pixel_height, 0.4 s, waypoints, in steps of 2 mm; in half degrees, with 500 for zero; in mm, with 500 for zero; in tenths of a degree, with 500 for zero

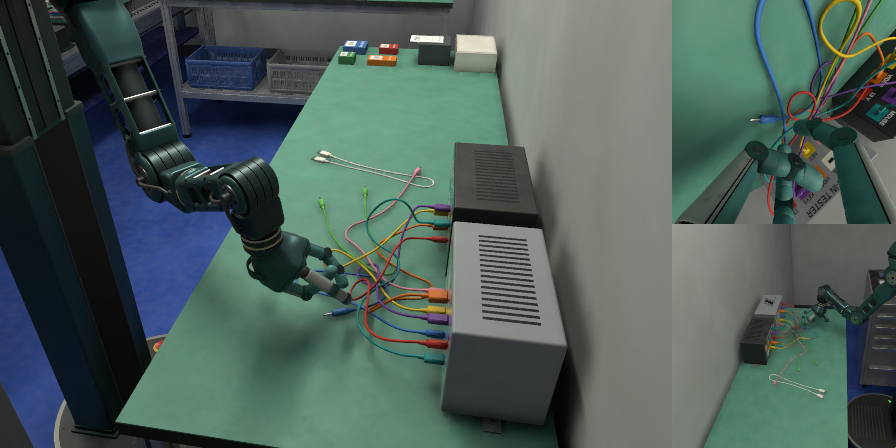R -5 593 686, 72 69 11, 68 -73 11, 32, tips 0 29 107, 19 11 153, -18 11 153. Base. Camera 1488, -1 56 83, 100 1 0

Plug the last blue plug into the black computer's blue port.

R336294446500500500501t500500500i499500500m501500501 B500500500
